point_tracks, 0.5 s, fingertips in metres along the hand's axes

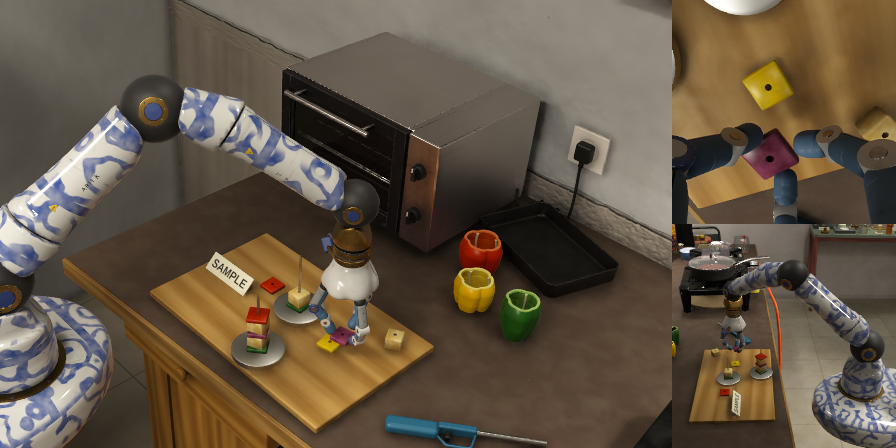R 19 175 1469, -4 82 57, 99 9 -6, 28, tips 0 -26 146, 14 8 143, -20 13 146. Camera 1058, 5 -82 -57
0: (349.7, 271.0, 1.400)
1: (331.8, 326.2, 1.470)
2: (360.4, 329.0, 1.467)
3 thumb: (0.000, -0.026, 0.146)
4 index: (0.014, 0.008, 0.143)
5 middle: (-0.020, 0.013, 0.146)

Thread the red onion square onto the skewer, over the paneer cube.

0: (322.6, 198.4, 1.411)
1: (310.6, 256.4, 1.482)
2: (329.9, 259.6, 1.477)
3 thumb: (0.000, -0.020, 0.143)
5 middle: (-0.015, 0.005, 0.143)
